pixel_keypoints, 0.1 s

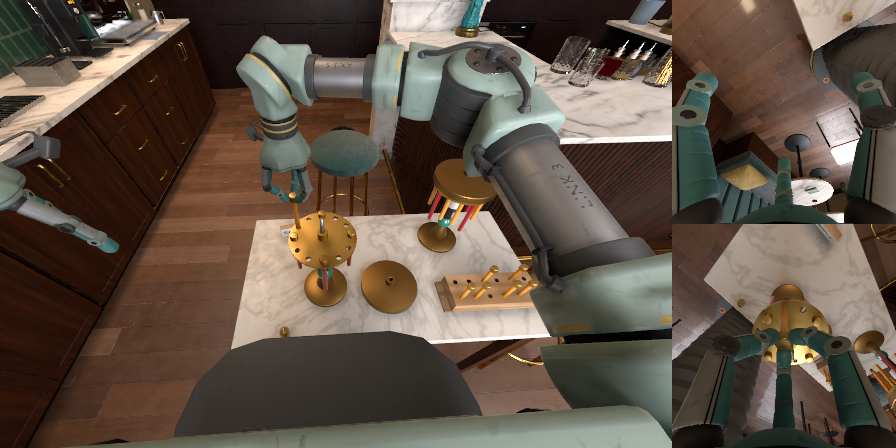R -95 -65 547, 0 64 76, 93 -29 25, 13, tips 0 -15 146, 12 7 146, -13 8 146. L -415 34 361, 0 65 76, 100 -4 4, 142, tips 0 82 147, 71 -41 147, -71 -41 147. Base. Camera 759, 0 -64 -76

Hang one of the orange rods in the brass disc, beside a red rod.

R449399536452468533461464527t500512494i485493492m515492491 L129439500 B500500500
